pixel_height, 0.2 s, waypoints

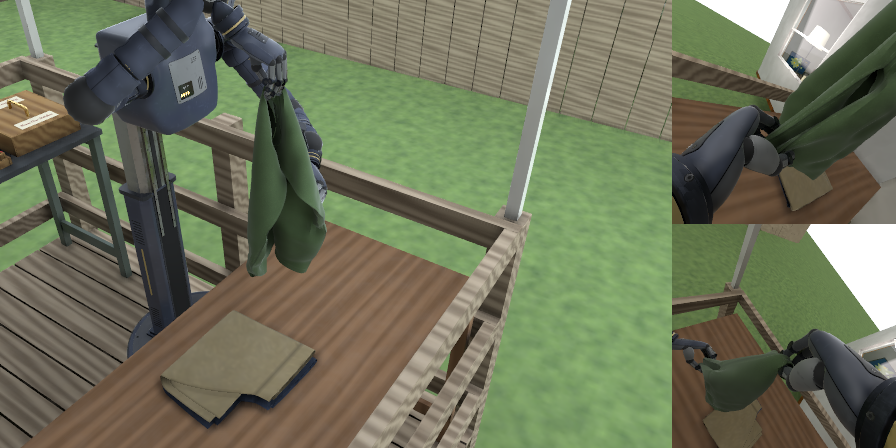R -131 539 1213, 0 100 0, 99 0 -12, 0, tips 19 53 119, 23 64 127, 4 48 122, -12 49 122, -27 51 109. L -89 909 1336, -56 38 -74, -80 0 60, 14, tips 15 -34 124, 21 -62 125, 4 -63 125, -13 -58 122, -28 -60 109. Base. Camera 1224, 1 59 81, 100 -2 0

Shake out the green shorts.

R268088685500500500500t502526482i496468486m501496497r500501500l500501500 L295202315500500500499t500499499i500500500m500500500r500500500l500500500
